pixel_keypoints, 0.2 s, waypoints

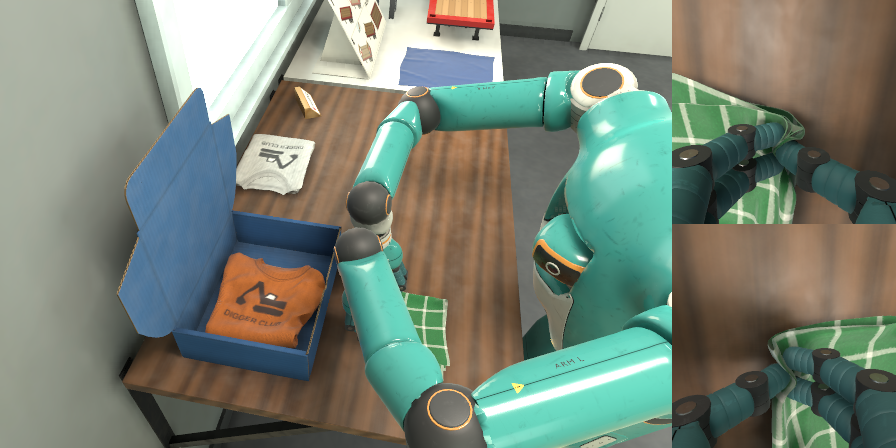R 93 132 974, 17 71 68, 97 0 -24, 0, tips 0 -5 141, 12 8 144, -12 7 144. L 73 206 904, 17 70 69, -97 -2 25, 0, tips 0 3 140, 12 -7 144, -12 -7 144. Base. Camera 825, 1 -69 -72

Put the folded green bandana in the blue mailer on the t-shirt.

R540529486541591488551591488t500521487i500480489m500480489 L532599484533659485544660486t500480487i500520489m500520489 B500500500
